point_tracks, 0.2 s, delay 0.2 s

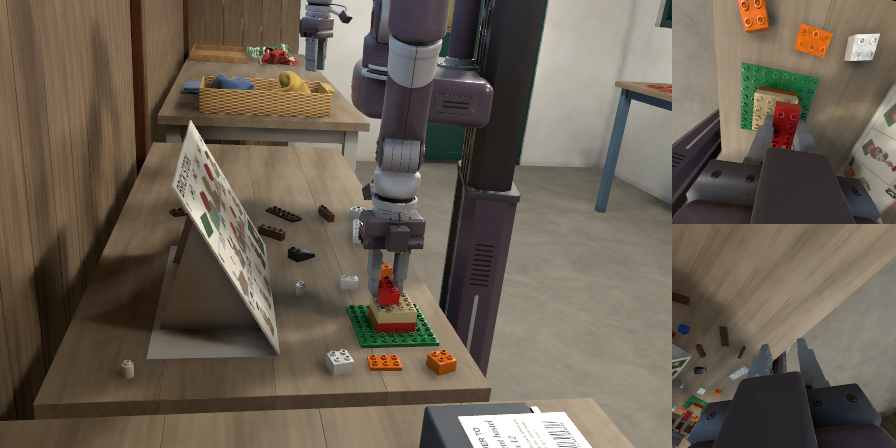R -55 -419 1682, -8 93 35, 44 -29 85, 37. L 80 99 1031, -7 93 35, -98 -1 -18, 30. Base. Camera 525, 7 -93 -35
0: (317.1, 17.4, 1.639)
1: (309.1, 65.7, 1.657)
2: (319.1, 64.0, 1.706)
10: (392.1, 214.8, 0.989)
11: (369.4, 284.5, 1.026)
12: (399.5, 284.1, 1.035)
base: (0.000, 0.000, 0.000)

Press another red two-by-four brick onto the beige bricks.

0: (317.1, 17.4, 1.640)
1: (309.1, 65.7, 1.658)
2: (319.1, 64.0, 1.707)
10: (391.2, 221.7, 0.993)
11: (377.8, 290.7, 1.033)
12: (389.7, 290.5, 1.037)
